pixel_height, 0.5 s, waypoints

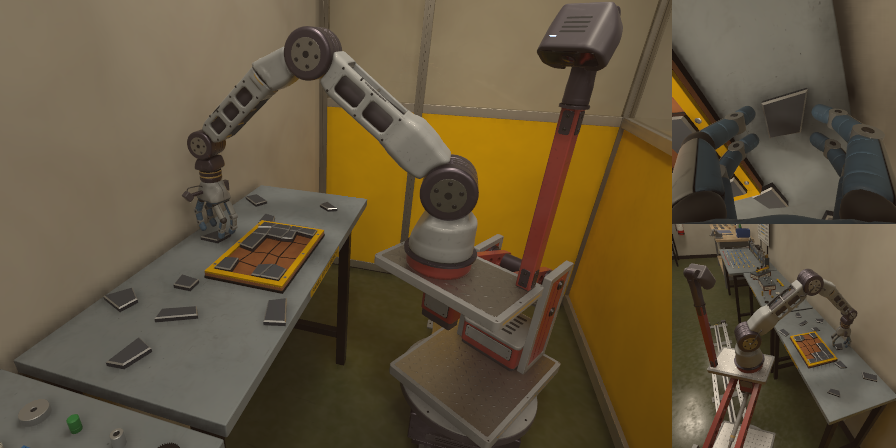R -337 513 1034, 0 100 0, -80 0 60, 63, tips 19 -39 147, 18 39 147, -18 39 147, -18 -39 147. Base. Camera 546, 1 43 90, 100 -2 0

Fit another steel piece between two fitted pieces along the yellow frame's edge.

R217234010499500501501t500500500i500500500m500500500r500500500 B500500500
